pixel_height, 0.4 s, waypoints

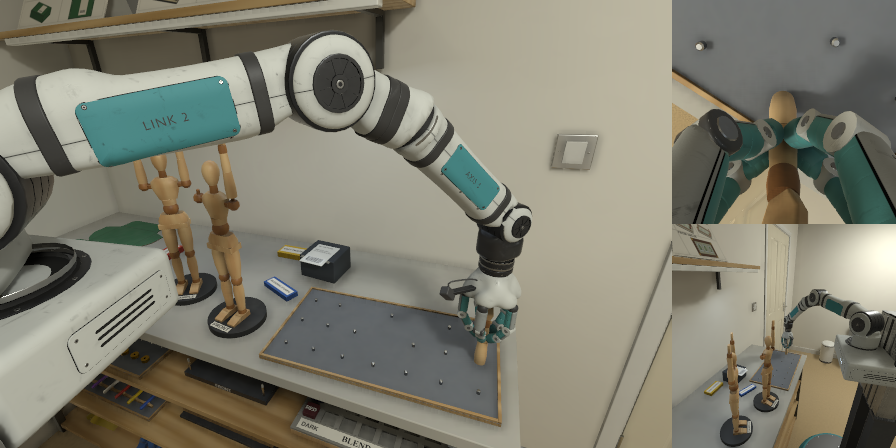R 279 512 576, -1 100 1, 61 0 79, 11, tips 0 -14 146, 13 -4 146, 7 11 147, -8 11 146, -14 -5 146. Camera 600, -2 41 91, 100 4 0

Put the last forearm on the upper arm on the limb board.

R483331089500500500489t500506497i492503496m495493496r505493496l508503496
